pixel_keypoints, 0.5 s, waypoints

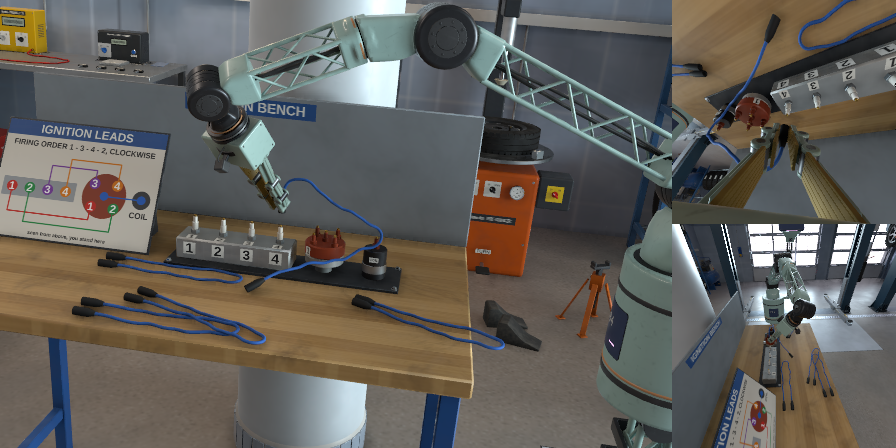R -137 -56 1650, 34 60 72, -78 -25 58, 16. Base. Camera 692, 7 -94 -34

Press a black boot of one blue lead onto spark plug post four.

R419415502444466505438464499 B500500500
